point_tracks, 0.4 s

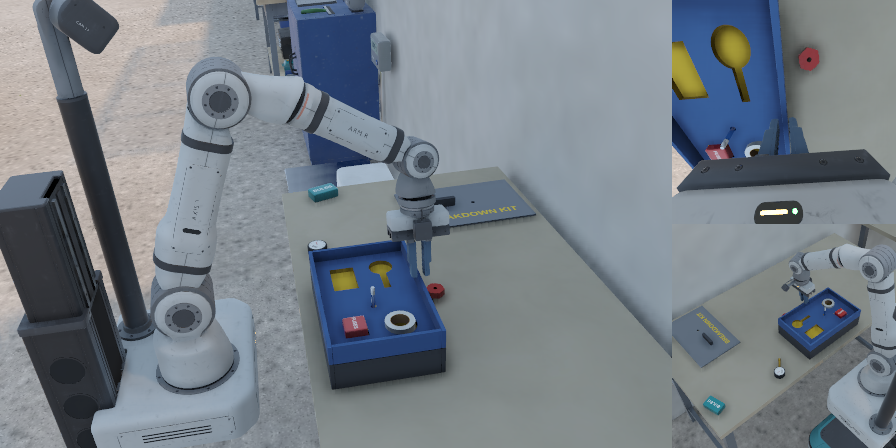R 163 88 1224, 8 94 34, 99 -12 10, 14. Base. Camera 813, -7 -87 -49
0: (416.2, 210.2, 1.183)
1: (410.3, 269.5, 1.222)
2: (427.1, 267.3, 1.225)
base: (0.000, 0.000, 0.000)

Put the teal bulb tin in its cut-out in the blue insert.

0: (396.1, 180.5, 1.227)
1: (383.5, 238.7, 1.274)
2: (418.5, 232.0, 1.282)
